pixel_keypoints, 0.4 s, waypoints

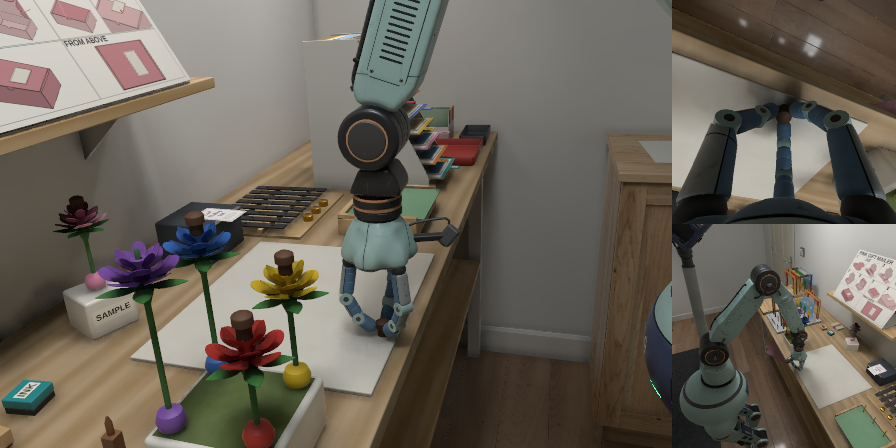R 61 127 798, 6 93 36, -46 35 -82, 15, tips 0 -16 146, 14 8 146, -13 7 147. Base. Camera 1236, -7 -93 -36

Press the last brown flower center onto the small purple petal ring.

R540495491547617484541627499t500503499i496498498m504498498
